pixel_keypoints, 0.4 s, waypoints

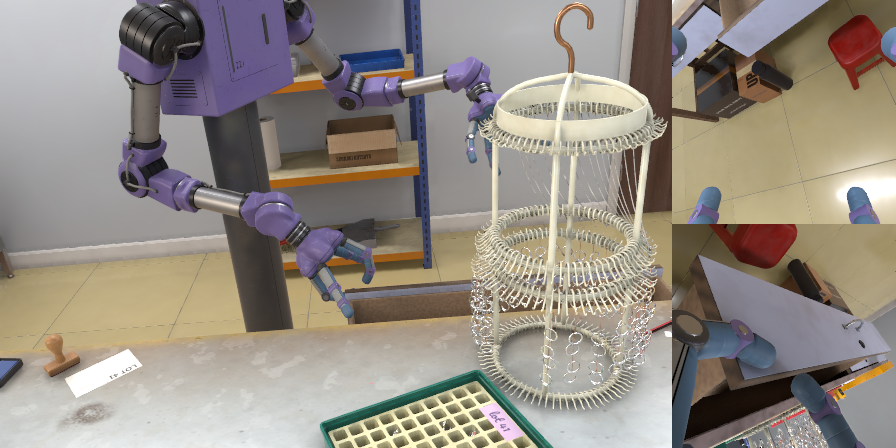R 62 149 1402, 76 64 9, 63 -69 -35, 25, tips 0 -23 162, 146 0 157, 0 22 163, -146 0 158. L 472 -203 1648, 29 86 -41, -95 22 -20, 195, tips 0 110 179, 110 0 179, 0 -110 179, -110 0 179. Camera 1458, -11 -90 -42

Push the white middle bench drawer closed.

R489556482518624465533601463t500499501i500500500m500500500r500500500 L654336500
